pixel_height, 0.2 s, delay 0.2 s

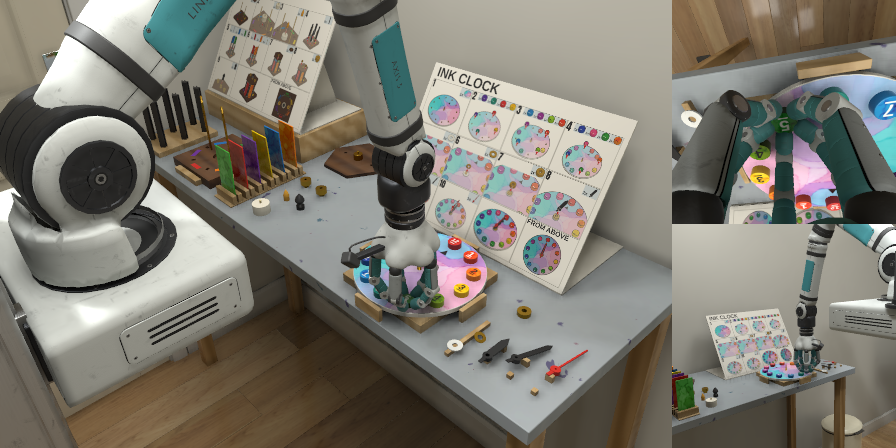R 64 681 802, 0 100 0, 40 0 92, 18, tips 0 -17 146, 16 -5 146, 10 14 146, -10 14 146, -16 -5 146. Base. Camera 721, -4 55 83, 100 7 0

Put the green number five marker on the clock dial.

R405292048500500500502t500499500i501500500m501501500r499501500l499500500 B500500500
